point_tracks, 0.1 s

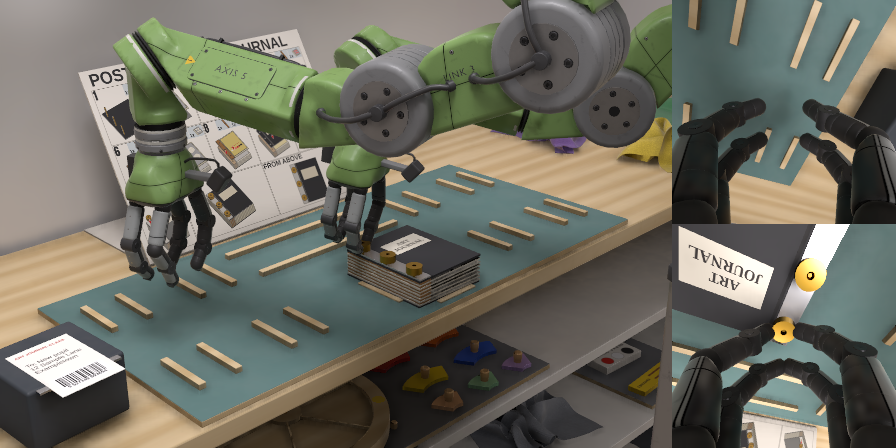R 20 19 1420, -9 90 43, -42 36 -83, 14, tips 19 -15 146, 18 15 146, -18 5 143, -18 -5 143. L -199 49 1245, 2 92 38, -48 35 -81, 32, tips 18 24 147, 18 -24 146, -18 -24 147, -18 24 146. Base. Camera 626, -2 -92 -38
0: (358.5, 156.8, 1.368)
1: (354.5, 232.4, 1.434)
2: (344.5, 241.4, 1.406)
3: (0.019, -0.015, 0.146)
4: (0.018, 0.015, 0.146)
5: (-0.018, 0.005, 0.143)
6: (-0.018, -0.005, 0.143)
10: (162.9, 170.4, 1.199)
11: (157.6, 271.8, 1.224)
12: (184.0, 255.5, 1.266)
13: (0.018, 0.024, 0.147)
14: (0.018, -0.024, 0.146)
15: (-0.018, -0.024, 0.147)
16: (-0.018, 0.024, 0.146)
base: (0.000, 0.000, 0.000)

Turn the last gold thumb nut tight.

0: (359.8, 159.2, 1.370)
1: (356.3, 236.2, 1.432)
2: (347.3, 240.7, 1.417)
3: (0.019, 0.009, 0.135)
4: (0.018, -0.019, 0.127)
5: (-0.018, -0.019, 0.128)
6: (-0.018, 0.017, 0.129)
10: (162.7, 170.4, 1.199)
11: (157.5, 271.8, 1.224)
12: (183.8, 255.5, 1.266)
13: (0.018, 0.023, 0.147)
14: (0.018, -0.025, 0.147)
15: (-0.018, -0.023, 0.147)
16: (-0.018, 0.023, 0.146)
